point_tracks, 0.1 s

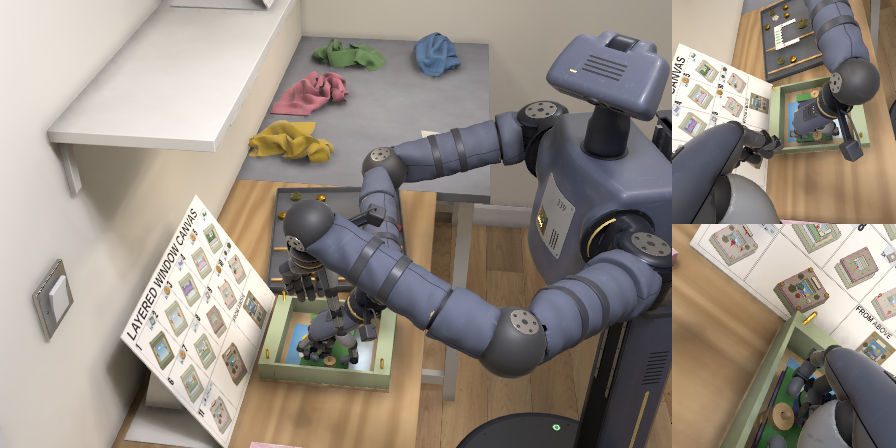R -13 271 1559, 2 81 58, -99 -6 13, 24, tips 17 19 107, 17 74 108, 6 43 71, -10 40 63, -21 40 57. L -14 133 1274, 21 88 42, 30 35 -89, 96, tips 15 12 123, 21 -106 124, 4 -106 125, -13 -107 122, -28 -104 102. Base. Camera 1165, -2 -81 -59
0: (326.4, 315.9, 1.489)
1: (339.5, 362.6, 1.556)
2: (317.1, 360.6, 1.562)
3: (0.017, 0.019, 0.107)
4: (0.017, 0.074, 0.108)
5: (0.006, 0.043, 0.071)
6: (-0.010, 0.040, 0.063)
7: (-0.021, 0.040, 0.057)
10: (309.7, 240.6, 1.224)
11: (337.6, 323.0, 1.223)
12: (316.1, 290.9, 1.326)
13: (0.015, 0.012, 0.123)
14: (0.021, -0.106, 0.124)
15: (0.004, -0.106, 0.125)
16: (-0.013, -0.107, 0.122)
17: (-0.028, -0.104, 0.102)
base: (0.000, 0.000, 0.000)

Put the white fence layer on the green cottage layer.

0: (326.4, 315.9, 1.489)
1: (339.7, 362.6, 1.556)
2: (316.9, 360.6, 1.562)
3: (0.017, 0.019, 0.106)
5: (0.006, 0.043, 0.074)
6: (-0.010, 0.041, 0.065)
7: (-0.021, 0.039, 0.060)
10: (309.7, 240.6, 1.224)
11: (337.6, 323.0, 1.223)
12: (316.1, 291.0, 1.326)
